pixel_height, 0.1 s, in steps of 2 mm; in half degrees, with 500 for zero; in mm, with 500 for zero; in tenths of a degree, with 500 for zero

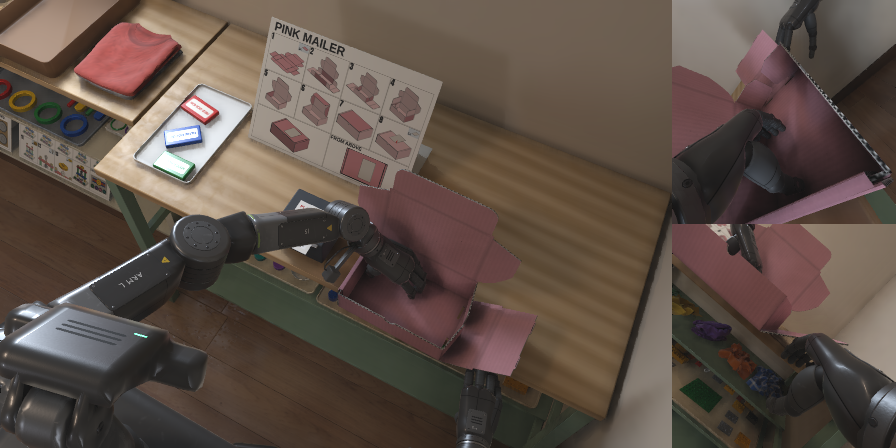R 282 1210 378, 20 78 59, 17 -62 76, 65, tips 15 7 124, 21 87 126, 4 86 126, -13 87 122, -27 88 110. L 135 1167 595, 10 98 15, -88 1 47, 82, tips 16 1 124, 21 -95 126, 4 -96 126, -12 -97 121, -27 -96 107. Base. Camera 1924, 1 84 54, 100 -1 0

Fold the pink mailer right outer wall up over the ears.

R468389357500500500501t500500500i500500500m500502499r500500500l500500500 L389284373501500502485t500498501i502509501m500500500l500498500 B500500500
